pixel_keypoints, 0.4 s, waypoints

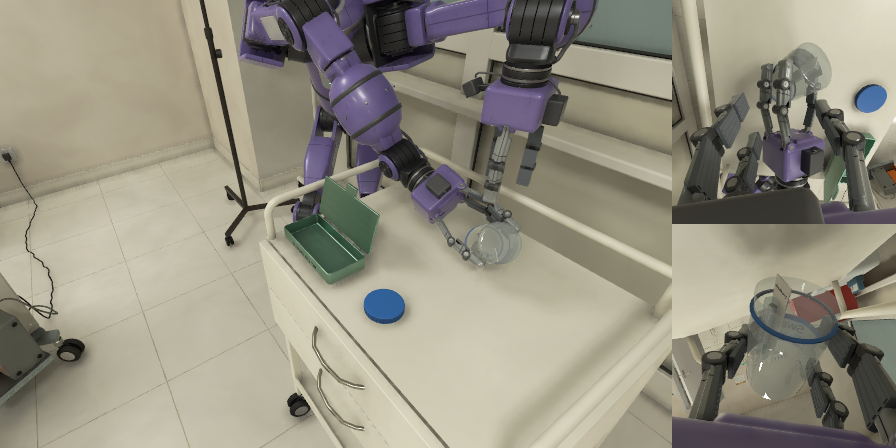R 279 36 703, 60 68 -42, 74 -67 -1, 69. L 277 -72 661, 4 81 59, -60 49 -63, 73. Camera 1259, -4 -81 -59

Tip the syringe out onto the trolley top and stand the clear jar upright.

R606463500637550500670507500 L681329613657433624676413584
